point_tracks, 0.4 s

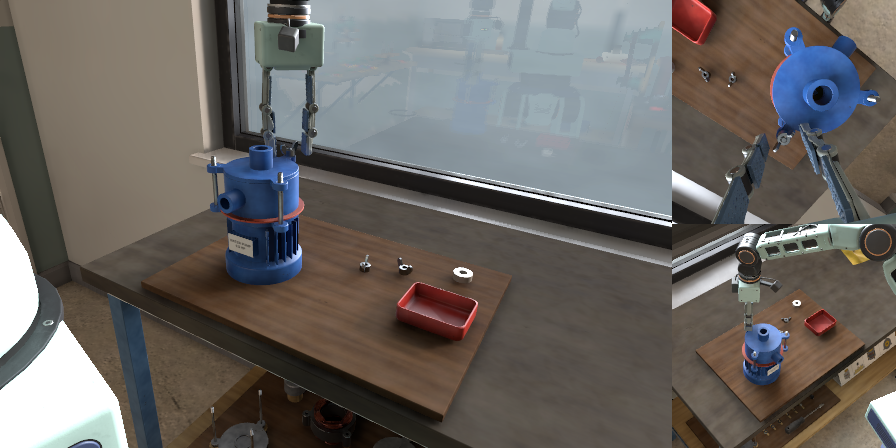R -78 -136 780, -4 90 43, -94 11 -32, 47. Base. Camera 423, 4 -90 -42
0: (288.0, 65.2, 0.728)
1: (307.5, 139.7, 0.791)
2: (268.2, 142.0, 0.769)
base: (0.000, 0.000, 0.000)

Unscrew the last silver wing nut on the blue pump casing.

0: (287.8, 65.1, 0.729)
1: (304.0, 144.8, 0.763)
2: (272.9, 137.2, 0.797)
